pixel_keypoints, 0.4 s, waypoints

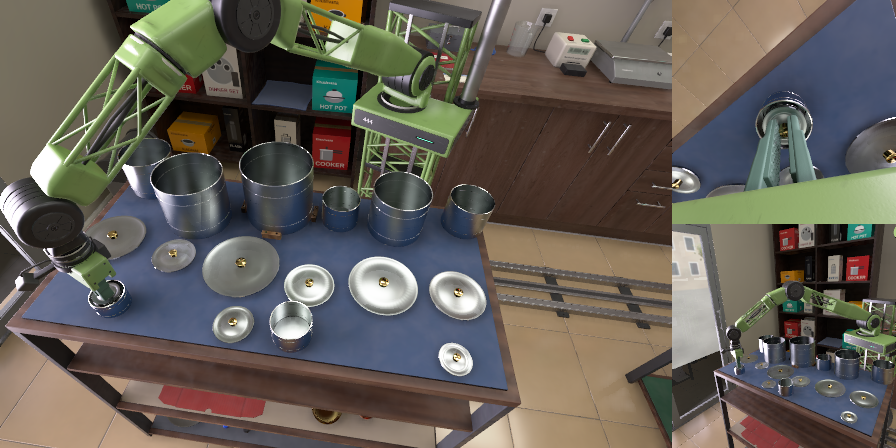R -478 148 733, -6 69 72, -87 -39 30, 11. Base. Camera 1610, 6 -69 -72

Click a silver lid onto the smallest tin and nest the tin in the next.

R248560519277614519271607514 B500500500
